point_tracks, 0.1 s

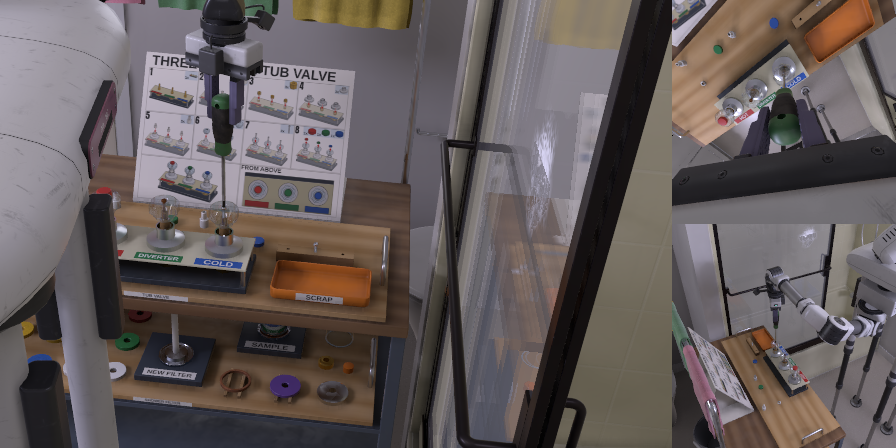R -175 -175 1305, -7 85 52, 89 29 -36, 31. Base. Camera 1700, 7 -85 -52
0: (223.1, 37.6, 1.242)
1: (209.8, 107.8, 1.314)
2: (236.9, 115.6, 1.295)
base: (0.000, 0.000, 0.000)

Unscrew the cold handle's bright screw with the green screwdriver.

0: (223.3, 39.8, 1.246)
1: (210.0, 113.1, 1.306)
2: (236.4, 114.5, 1.308)
